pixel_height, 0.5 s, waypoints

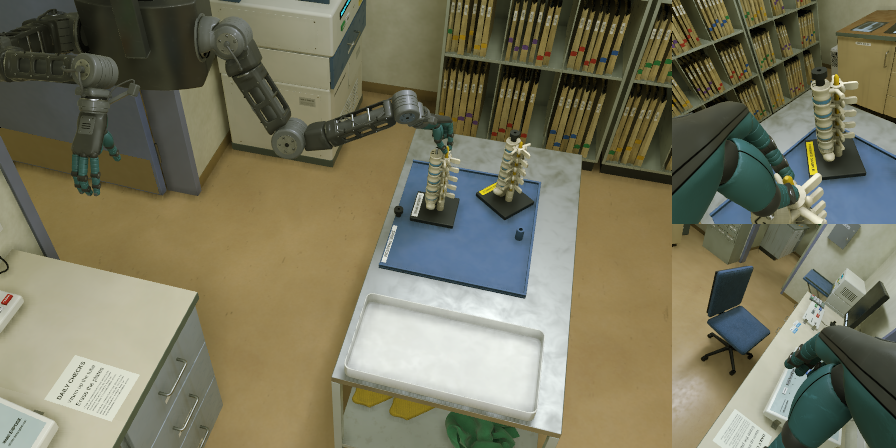R -534 1015 1131, 2 100 -3, -21 -3 -98, 96, tips 15 -12 123, 21 106 124, 4 106 125, -13 107 122. L 302 1324 1564, 28 94 -21, -64 2 -76, 0, tips 15 -37 124, 17 -56 126, 7 -45 63, -10 -43 55. Base. Camera 1604, -1 72 69, 100 2 0

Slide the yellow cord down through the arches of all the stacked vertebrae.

R104172589t500500500 L445151267t504485495i501515494m500500501r500500500 B500500500
